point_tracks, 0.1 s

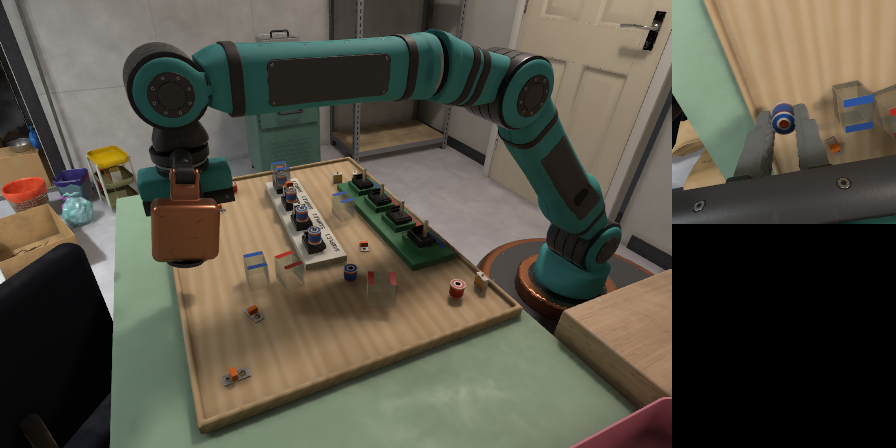R -194 31 593, 0 84 54, 93 -20 30, 19. Camera 1263, 0 -84 -54
0: (182.8, 167.9, 0.528)
1: (185.1, 247.6, 0.587)
2: (213.5, 241.8, 0.599)

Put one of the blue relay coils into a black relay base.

0: (222.8, 133.4, 0.554)
1: (223.3, 212.7, 0.613)
2: (245.9, 208.5, 0.623)
